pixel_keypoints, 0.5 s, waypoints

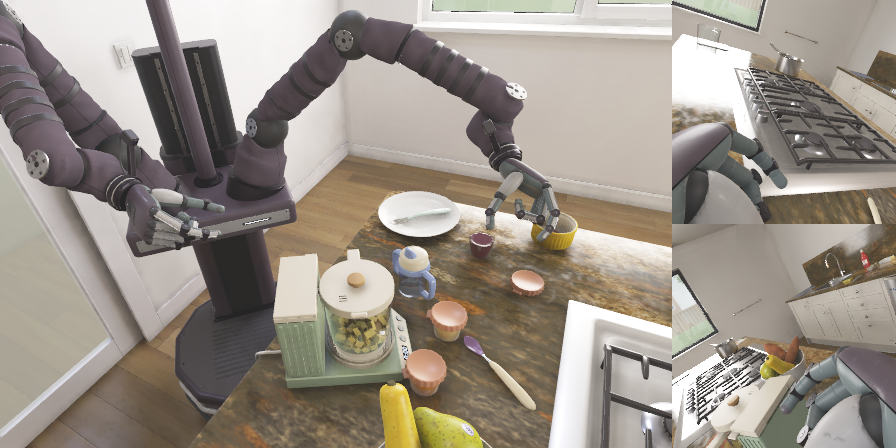R -207 -6 719, 93 21 30, 16 49 -85, 47, tips 15 -2 140, 15 85 141, 7 35 80, -9 32 70, -22 32 63. L 343 9 798, -34 91 -22, -86 -22 46, 49, tips 16 3 139, 15 -87 141, 6 -35 79, -9 -33 70, -22 -31 62. Camera 627, -7 -81 -59

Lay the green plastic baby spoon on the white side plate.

R305470500381479503377509497t500500500i500500500m500500500r500500500l500500500 L689411538643473619669498596t500500500i500500500m500500500r500500500l500500500
